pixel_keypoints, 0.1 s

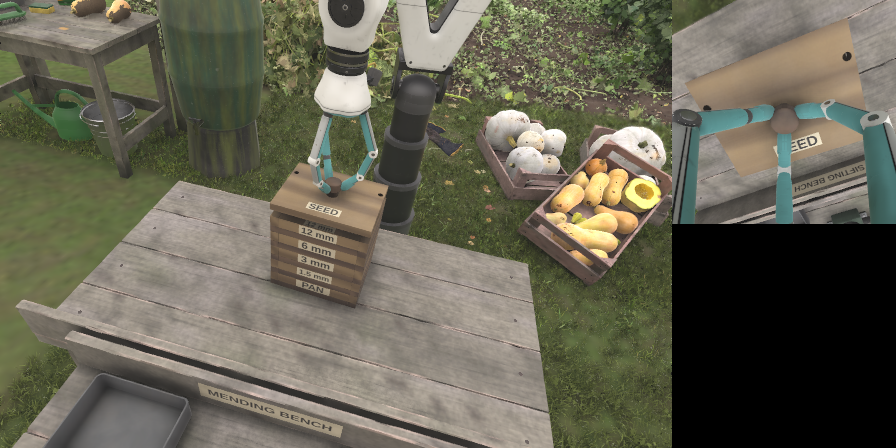R -5 -72 726, -10 75 66, 38 64 -67, 22, tips 0 -17 198, 16 9 198, -14 9 198. Camera 1460, 10 -74 -66

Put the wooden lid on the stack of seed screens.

R503350506493436499499449512t500522493i469482485m532483485
